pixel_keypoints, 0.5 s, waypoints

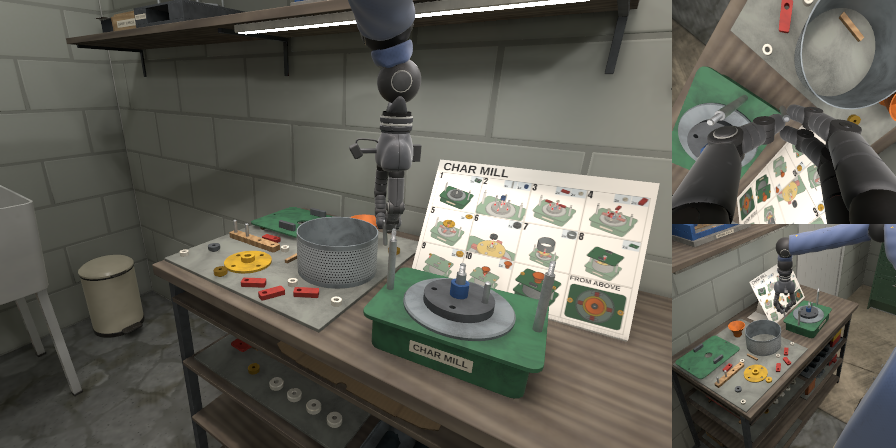R 109 -7 755, -1 93 36, -2 -36 93, 0, tips 0 -10 176, 15 13 179, -15 5 175. Base. Camera 433, 1 -94 -35

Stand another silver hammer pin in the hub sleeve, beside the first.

R621434390612532402610524404t500506497i500488495m500499499 B500500500
